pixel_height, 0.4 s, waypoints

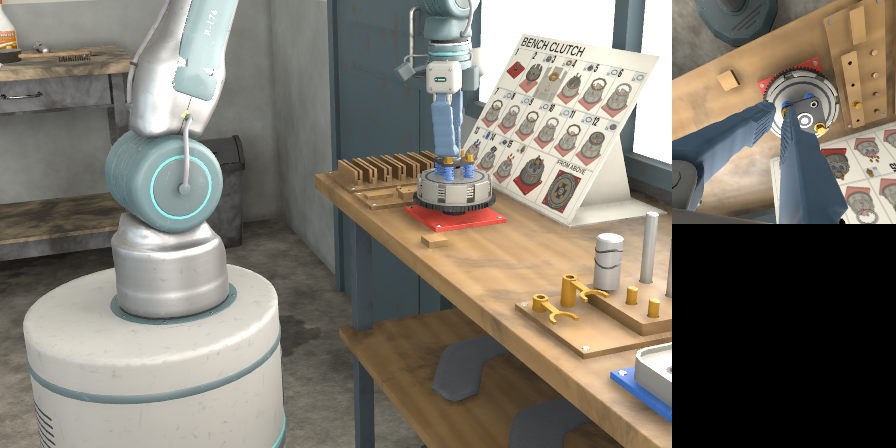R 176 322 1346, 2 100 0, 34 -1 94, 13. Base. Camera 437, -1 31 95, 100 3 0

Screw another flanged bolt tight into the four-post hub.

R448146120502501500500 B500500500
